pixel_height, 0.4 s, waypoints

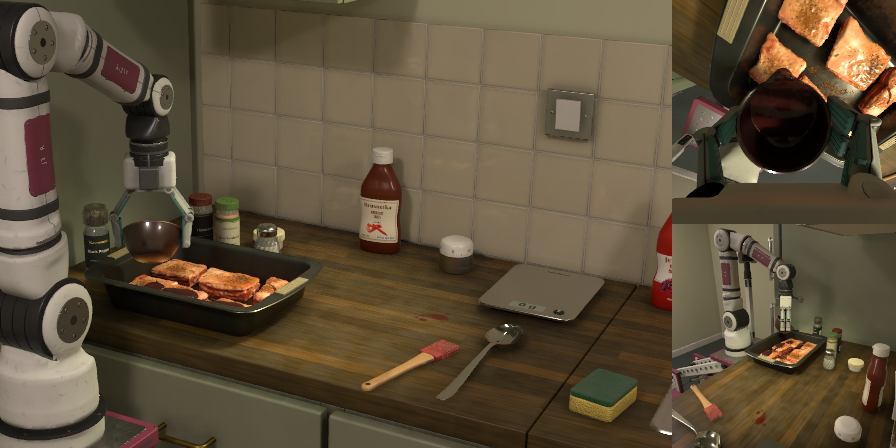R -299 631 1775, 0 100 -3, 99 0 12, 98. Camera 754, 0 32 95, 100 -1 0

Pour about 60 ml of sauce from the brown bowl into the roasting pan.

R167228123498500499486
